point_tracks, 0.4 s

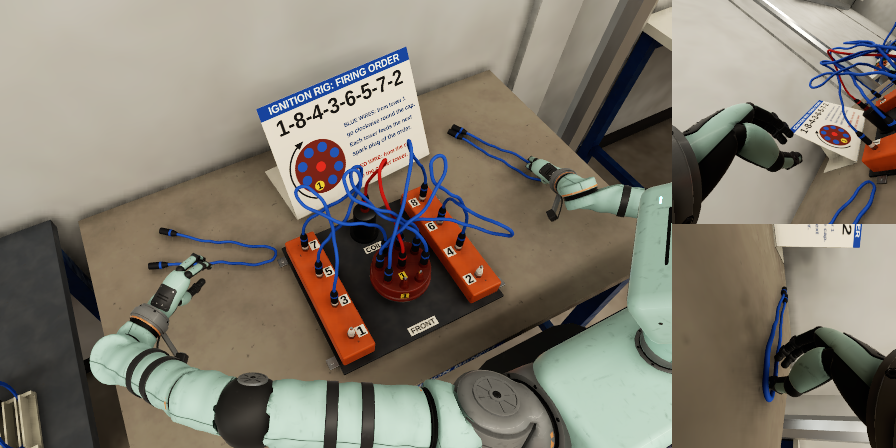R 544 -139 1330, 31 -4 95, -66 -73 19, 22, tips 12 23 104, 20 57 105, 6 57 105. L -250 94 928, 32 -21 93, -27 91 30, 22, tips 13 -22 105, 20 -57 105, 5 -57 105. Base. Camera 1052, -3 -56 -83
0: (542.1, 168.3, 1.216)
1: (544.2, 176.7, 1.326)
2: (532.7, 165.7, 1.334)
3: (0.012, 0.023, 0.104)
4: (0.020, 0.057, 0.105)
5: (0.006, 0.057, 0.105)
10: (159.8, 295.2, 0.817)
11: (198.9, 283.3, 0.934)
12: (203.3, 263.3, 0.922)
13: (0.013, -0.022, 0.105)
14: (0.020, -0.057, 0.105)
15: (0.005, -0.057, 0.105)
base: (0.000, 0.000, 0.000)

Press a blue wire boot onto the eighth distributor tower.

0: (546.5, 187.3, 1.183)
1: (548.5, 194.5, 1.293)
2: (536.4, 182.8, 1.301)
3: (0.013, 0.022, 0.104)
10: (159.8, 294.9, 0.817)
11: (198.9, 283.0, 0.934)
12: (203.3, 263.0, 0.922)
14: (0.020, -0.057, 0.106)
